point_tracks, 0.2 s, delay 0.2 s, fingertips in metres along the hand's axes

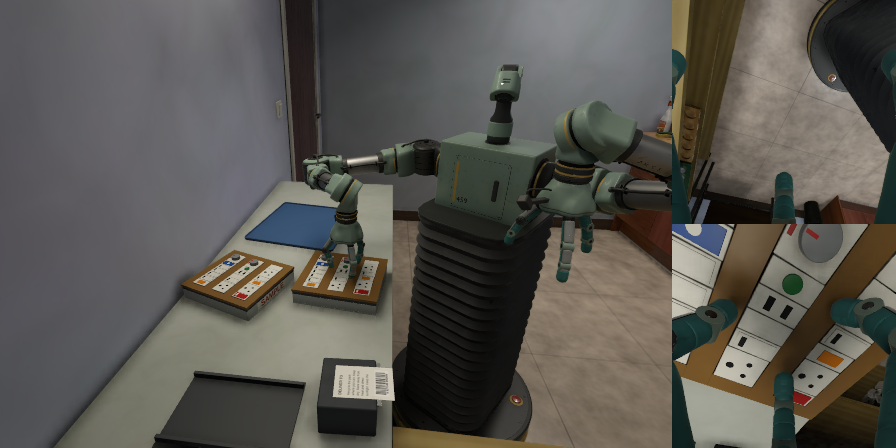R 32 124 1096, 2 90 43, 97 9 -24, 77, tips 0 -46 147, 41 23 146, -40 23 147. L 421 55 720, 1 90 43, -70 -30 65, 142, tips 0 82 147, 71 -41 147, -71 -41 147. Base. Camera 658, -1 -90 -43
0: (345.6, 228.5, 1.045)
1: (330.1, 262.7, 1.108)
2: (361.8, 266.7, 1.085)
3 thumb: (0.000, -0.046, 0.147)
4 index: (0.041, 0.023, 0.146)
5 middle: (-0.040, 0.023, 0.147)
10: (566.4, 193.6, 0.669)
11: (509.1, 237.7, 0.773)
12: (599.0, 266.9, 0.667)
13 thumb: (0.000, 0.082, 0.147)
14 index: (0.071, -0.041, 0.147)
15 middle: (-0.071, -0.041, 0.147)
base: (0.000, 0.000, 0.000)

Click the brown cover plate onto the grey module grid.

0: (345.9, 235.3, 1.054)
1: (330.1, 268.7, 1.117)
2: (361.7, 273.0, 1.094)
3 thumb: (0.000, -0.047, 0.147)
4 index: (0.040, 0.023, 0.147)
10: (566.3, 193.6, 0.669)
11: (509.0, 237.6, 0.773)
12: (598.9, 266.8, 0.667)
